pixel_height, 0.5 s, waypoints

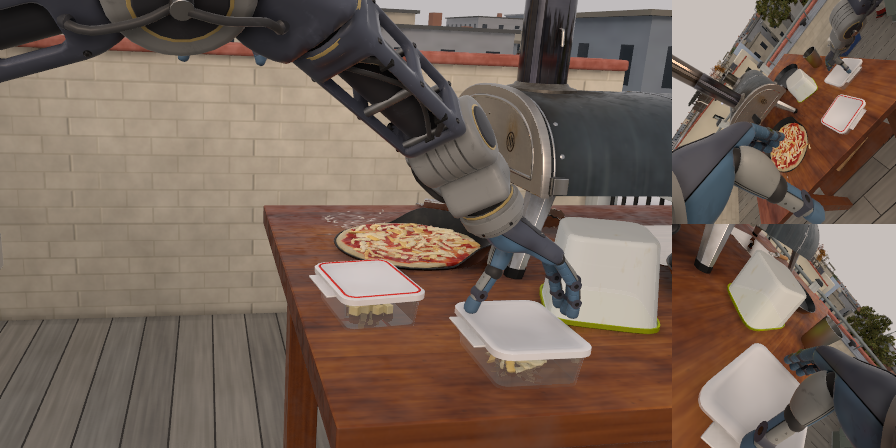R 217 279 711, 0 100 8, 98 -1 19, 81, tips 13 -16 101, 18 91 103, 3 92 104, -10 91 101. L -149 32 935, 0 100 0, -98 0 -18, 81, tips 13 10 103, 18 -89 104, 3 -89 105, -11 -90 102. Camera 345, 1 26 96, 100 -5 0

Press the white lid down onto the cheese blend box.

R518302068500500500493t500517505i499485504m500491502r500493501 L222055313
